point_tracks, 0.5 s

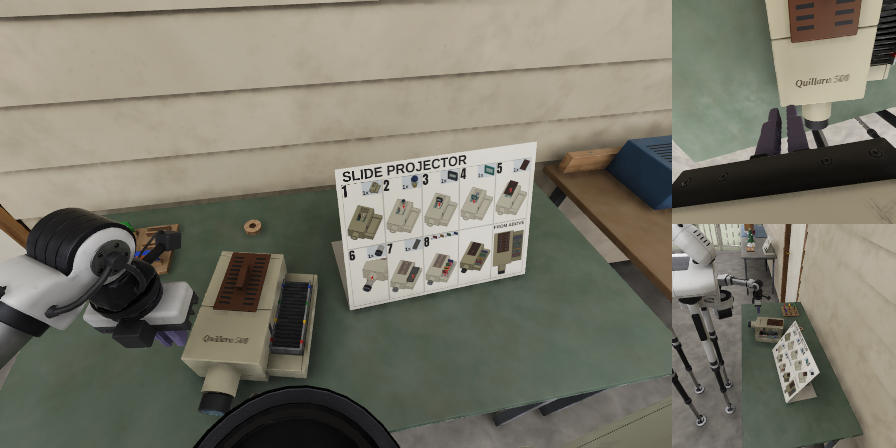R -244 170 469, -1 66 75, 100 -3 4, 9. Base. Camera 620, 0 -67 -74
0: (135.1, 297.6, 0.379)
1: (163.2, 336.4, 0.468)
2: (182.8, 335.5, 0.469)
base: (0.000, 0.000, 0.000)

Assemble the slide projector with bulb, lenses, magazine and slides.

0: (135.3, 297.6, 0.379)
1: (163.0, 336.5, 0.468)
2: (182.9, 335.6, 0.469)
base: (-0.014, 0.087, 0.068)
